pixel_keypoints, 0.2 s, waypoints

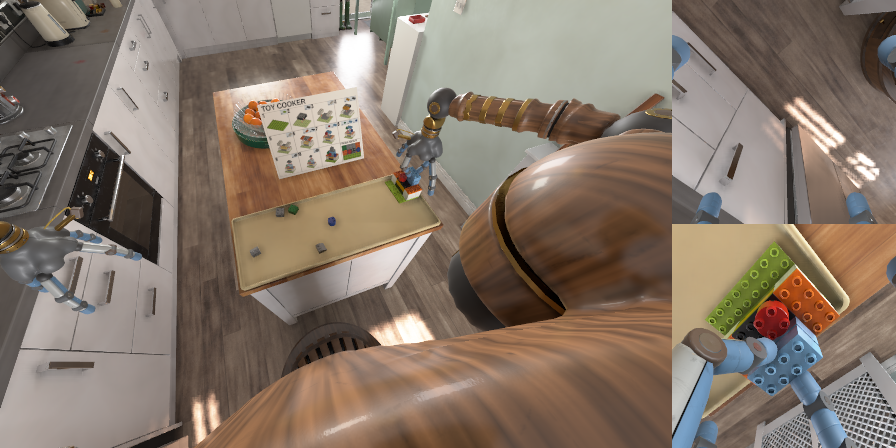R 317 -213 911, 0 53 85, 92 -33 20, 24, tips 0 -22 178, 116 0 177, 0 22 178, -116 0 177. L -684 133 627, 0 53 85, 91 -35 22, 195, tips 0 110 179, 110 0 179, 0 -110 179, -110 0 179. Camera 767, 0 -52 -85

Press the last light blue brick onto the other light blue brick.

R586386502574423503580419500t500527482i501500500m500460471r500500500 L210543500
